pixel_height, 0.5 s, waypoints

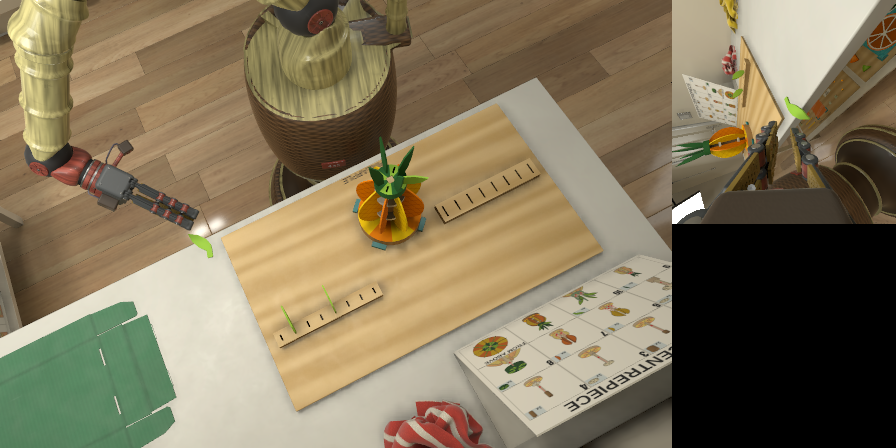R -400 978 373, 80 52 -29, -49 85 18, 20. Camera 1028, -8 94 34, 100 8 0

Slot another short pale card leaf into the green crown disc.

R182214034475558465500
